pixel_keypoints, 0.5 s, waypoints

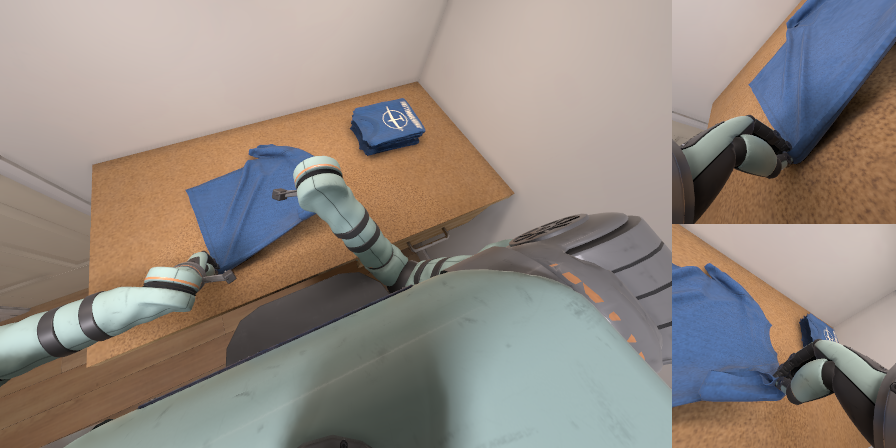R -27 -66 555, -5 46 89, 21 -86 46, 0, tips 12 42 100, 18 47 105, 3 46 104. L -303 124 565, 4 52 85, 51 72 -46, 0, tips 12 -42 101, 19 -45 105, 6 -42 103. Base. Camera 1395, 3 -42 -91

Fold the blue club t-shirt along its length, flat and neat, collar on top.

R499430534495485517495475520t506524483i498477488m501490494 L351543500381577500379567500t506474482i497524486m499508495 B500500500
